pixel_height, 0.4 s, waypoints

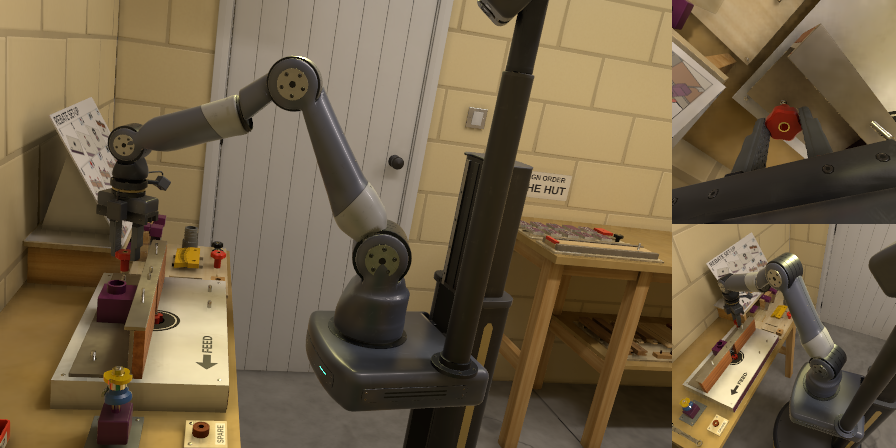R -366 432 1157, 1 100 0, 96 -1 -29, 35. Base. Camera 542, 4 26 96, 99 -15 0

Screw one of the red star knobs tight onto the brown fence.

R125254102500500500491 B500500500
